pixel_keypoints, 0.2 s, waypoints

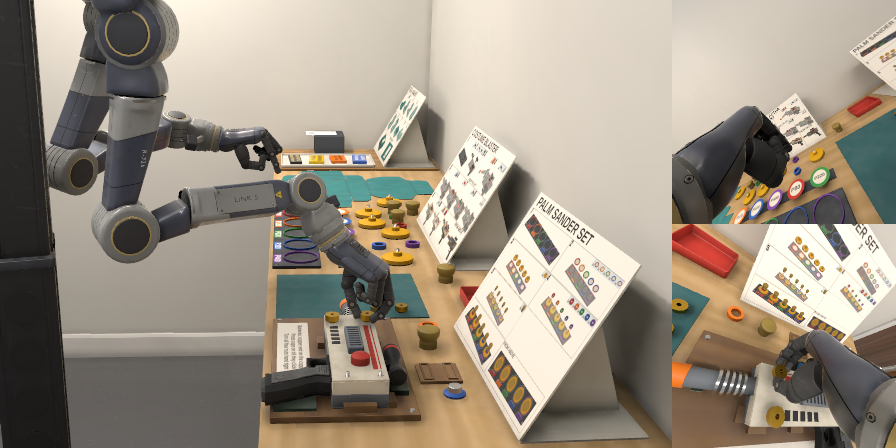R 53 154 1486, -2 96 27, 97 8 -21, 16, tips 15 32 123, 23 64 125, 6 61 125, -10 41 64, -21 39 57. L -133 -122 1880, 64 73 25, -77 62 14, 0, tips 21 -44 80, 17 -48 124, 6 -44 74, -10 -40 66, -22 -39 59. Base. Camera 614, 1 -96 -27

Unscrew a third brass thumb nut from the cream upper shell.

R531531500524631495535628506t501516494i498489497m500492497r500500495l501501497 L404354500436421500443412500t500500501i500500500m500500501r500500500l500500500 B500500500
